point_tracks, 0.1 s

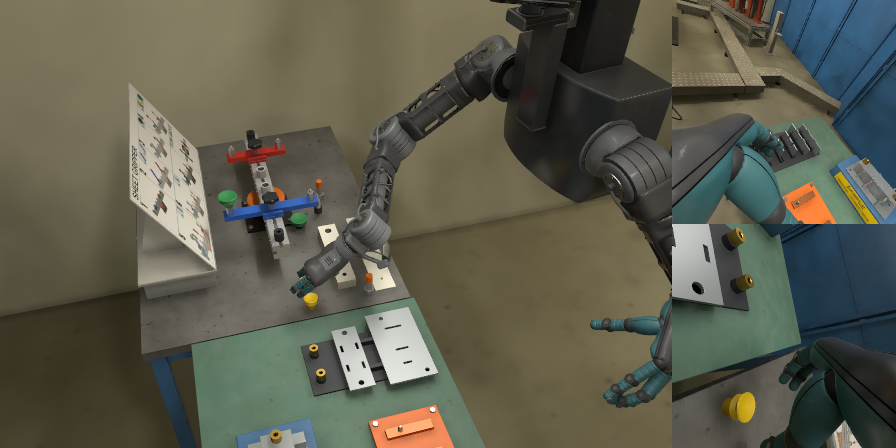R -61 144 1543, -37 36 86, -73 46 -51, 65, tips 15 7 124, 23 87 125, 7 87 126, -10 40 66. L 414 208 966, -74 36 57, 5 -81 58, 96, tips 15 12 123, 21 -106 124, 4 -106 125, -13 -107 122. Base. Camera 1202, -3 -76 -65
0: (327.7, 267.0, 1.440)
1: (322.8, 273.1, 1.564)
2: (297.0, 290.7, 1.521)
3: (0.015, 0.007, 0.124)
4: (0.023, 0.087, 0.125)
5: (0.007, 0.087, 0.126)
6: (-0.010, 0.040, 0.066)
10: (687.1, 338.1, 0.898)
11: (597.2, 324.0, 1.000)
12: (612.4, 394.9, 0.933)
13: (0.015, 0.012, 0.123)
14: (0.021, -0.106, 0.124)
15: (0.004, -0.106, 0.125)
16: (-0.013, -0.107, 0.122)
base: (0.000, 0.000, 0.000)

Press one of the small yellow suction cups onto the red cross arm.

0: (329.0, 269.0, 1.441)
1: (323.8, 275.0, 1.565)
2: (298.2, 292.8, 1.521)
5: (0.006, 0.087, 0.126)
10: (686.8, 338.1, 0.899)
11: (596.9, 323.9, 1.000)
12: (612.0, 394.8, 0.933)
base: (0.000, 0.000, -0.001)
